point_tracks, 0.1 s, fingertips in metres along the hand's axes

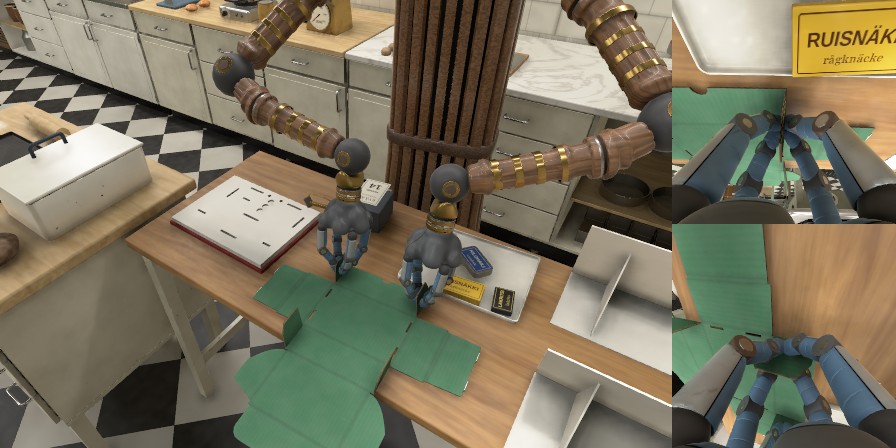R 13 104 1148, -9 91 39, 96 -3 28, 3, tips 0 -11 178, 11 -1 177, -1 11 178, -11 1 178. L 200 170 1060, -12 90 42, 95 -1 30, 3, tips 0 11 178, 11 -1 178, 1 -12 178, -10 0 179. Base. Camera 863, -3 -76 -65
0: (344.7, 220.8, 1.101)
1: (335.8, 264.8, 1.145)
2: (344.4, 264.3, 1.151)
3 thumb: (0.000, -0.011, 0.178)
4 index: (0.011, -0.001, 0.177)
5 middle: (-0.001, 0.011, 0.178)
6 ring: (-0.011, 0.001, 0.178)
10: (432.1, 251.3, 1.010)
11: (425.6, 296.2, 1.063)
12: (416.6, 296.7, 1.057)
13 thumb: (0.000, 0.011, 0.178)
14 index: (0.011, -0.001, 0.178)
15 middle: (0.001, -0.012, 0.178)
16 ring: (-0.010, 0.000, 0.179)
base: (0.000, 0.000, 0.000)

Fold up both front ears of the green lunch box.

0: (336.1, 221.7, 1.098)
1: (329.3, 266.2, 1.141)
2: (336.8, 265.3, 1.148)
3 thumb: (0.000, 0.011, 0.163)
4 index: (-0.017, 0.000, 0.157)
5 middle: (0.000, -0.021, 0.154)
6 ring: (0.020, 0.000, 0.155)
10: (425.5, 247.3, 1.022)
11: (419.9, 292.2, 1.074)
12: (412.5, 293.1, 1.067)
13 thumb: (0.000, -0.010, 0.164)
14 index: (-0.021, 0.002, 0.154)
15 middle: (0.000, 0.019, 0.156)
16 ring: (0.021, -0.001, 0.154)
